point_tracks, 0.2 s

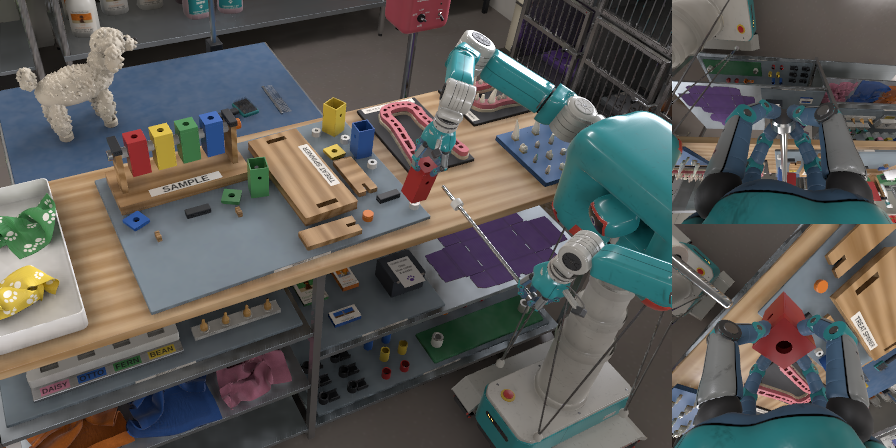R 227 -147 1696, -23 68 70, -49 -70 51, 43, tips 0 -27 122, 27 0 122, 0 29 122, -29 0 121. L 437 163 1511, -21 50 84, -29 79 -55, 16, tips 0 14 121, 14 0 122, 0 -15 122, -14 0 122. Base. Camera 1256, 6 -72 -69
0: (442.4, 126.9, 1.613)
1: (432.9, 172.4, 1.680)
2: (418.9, 156.0, 1.713)
3: (0.000, -0.027, 0.122)
4: (0.027, 0.000, 0.122)
5: (0.000, 0.029, 0.122)
6: (-0.029, 0.000, 0.121)
10: (557.3, 272.4, 1.411)
11: (530.0, 303.0, 1.501)
12: (532.0, 289.4, 1.521)
13: (0.000, 0.014, 0.121)
14: (0.014, 0.000, 0.122)
15: (0.000, -0.015, 0.122)
16: (-0.014, 0.000, 0.122)
base: (0.000, 0.000, 0.000)

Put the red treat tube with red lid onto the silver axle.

0: (457.3, 125.2, 1.590)
1: (441.8, 168.4, 1.663)
2: (430.8, 154.9, 1.685)
3: (0.000, 0.007, 0.100)
4: (-0.017, 0.000, 0.089)
5: (0.000, -0.017, 0.088)
6: (0.015, 0.000, 0.090)
10: (557.6, 272.7, 1.410)
11: (530.3, 300.0, 1.505)
12: (531.6, 292.1, 1.516)
13: (0.000, -0.011, 0.104)
14: (-0.023, -0.008, 0.092)
15: (-0.001, 0.023, 0.086)
16: (0.027, -0.005, 0.075)
